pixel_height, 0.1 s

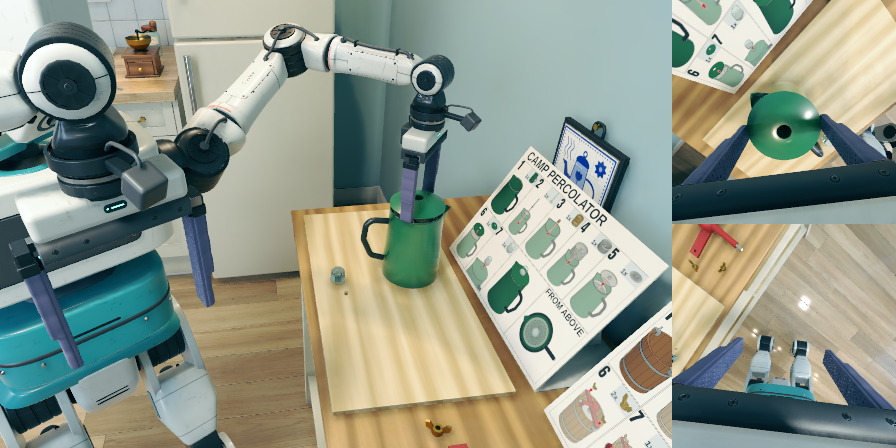R -197 373 370, 0 100 0, -78 0 -62, 128. L 173 528 868, 0 100 0, -48 0 -88, 113. Camera 725, 1 56 83, 100 -1 0

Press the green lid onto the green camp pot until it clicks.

R142319352500500500500 L417203190500500500490
